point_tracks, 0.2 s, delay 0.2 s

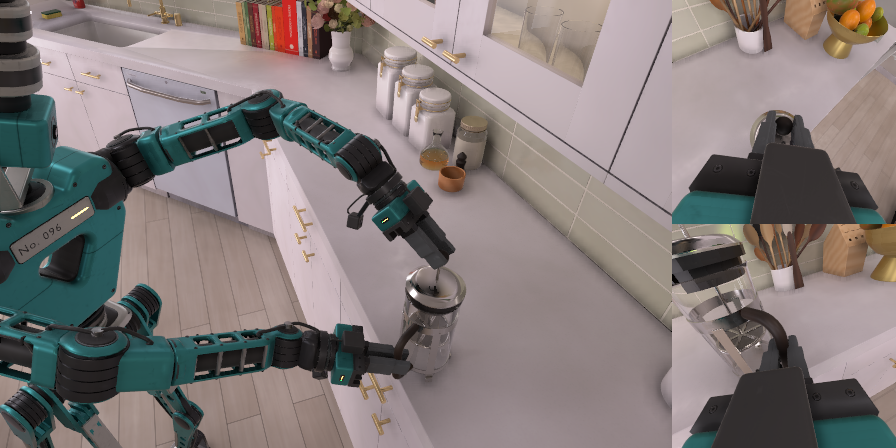R 115 243 847, 98 16 12, 0 63 -78, 14. L 173 50 789, 66 75 6, -53 52 -67, 24. Camera 814, 0 -78 -62
0: (333.8, 351.8, 0.832)
1: (399.2, 352.2, 0.860)
2: (401.1, 368.7, 0.833)
10: (392.8, 198.6, 0.782)
11: (434.5, 261.2, 0.774)
12: (444.9, 246.1, 0.804)

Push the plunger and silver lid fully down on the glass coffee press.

0: (333.7, 351.7, 0.832)
1: (399.5, 355.4, 0.855)
2: (400.7, 365.4, 0.838)
10: (392.0, 206.0, 0.792)
11: (436.2, 263.6, 0.792)
12: (440.8, 256.8, 0.806)
